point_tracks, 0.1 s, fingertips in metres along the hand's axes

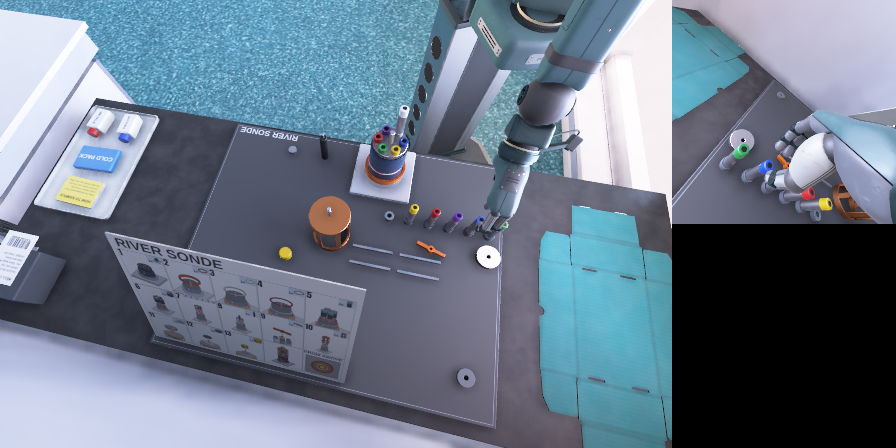R 315 -19 656, 2 36 93, -35 88 -33, 32, tips 15 23 125, 23 70 126, 7 70 125. Base. Camera 732, -2 -36 -93
0: (515.4, 187.3, 0.544)
1: (488.1, 203.4, 0.664)
2: (483.5, 224.9, 0.647)
3 thumb: (0.015, 0.023, 0.125)
4 index: (0.023, 0.070, 0.126)
5 middle: (0.007, 0.070, 0.125)
base: (0.000, 0.000, 0.000)

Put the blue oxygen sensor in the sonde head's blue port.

0: (514.3, 188.3, 0.548)
1: (487.4, 204.3, 0.668)
2: (482.9, 225.5, 0.651)
3 thumb: (0.015, 0.024, 0.124)
